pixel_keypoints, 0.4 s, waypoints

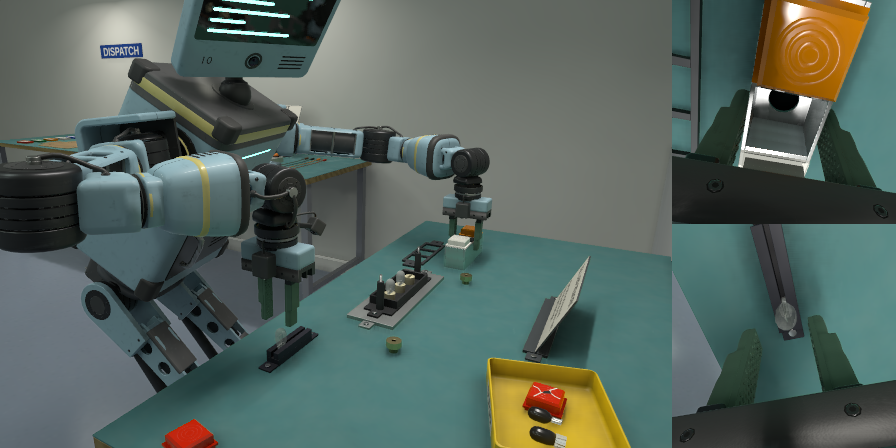R -92 146 795, -1 96 26, 86 14 -49, 38. L 330 49 1260, 1 96 28, 85 14 -50, 50. Base. Camera 442, 0 -96 -28

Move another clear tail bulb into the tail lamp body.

R443561513431657513459670513 L630459500638530502614524499 B500500500
